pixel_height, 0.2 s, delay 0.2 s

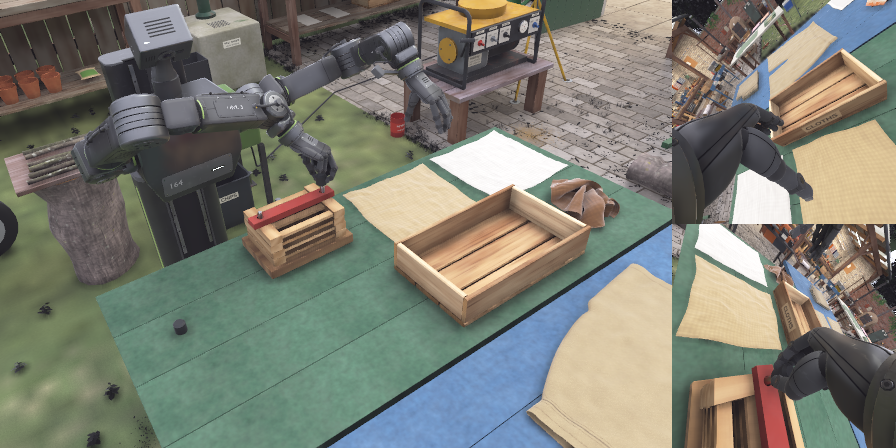R -82 695 1114, 4 100 -8, 99 -5 -15, 11, tips 13 28 103, 19 47 104, 3 57 105, -9 36 47, -18 35 42. L 173 607 1185, -1 100 0, -75 0 66, 81, tips 13 10 103, 18 -89 104, 3 -90 105, -11 -90 102, -24 -88 86. Base. Camera 858, -4 60 80, 100 6 0

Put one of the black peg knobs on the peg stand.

R320176161500500500489t502529485i498491496m501474484r500499500l500500500 L423123251 B500500500
